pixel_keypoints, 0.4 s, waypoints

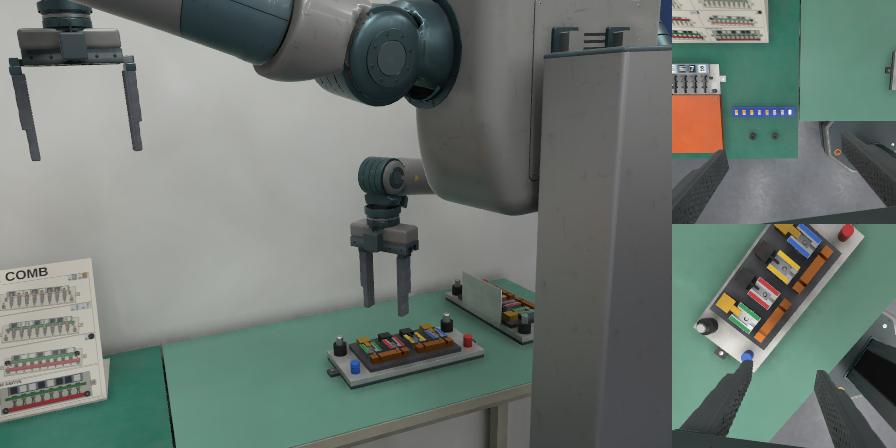R 99 160 1095, 5 97 25, 77 12 -62, 70. L -369 -114 819, 5 97 25, 88 -16 45, 128. Base. Camera 608, -5 -97 -25

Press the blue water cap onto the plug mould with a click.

done
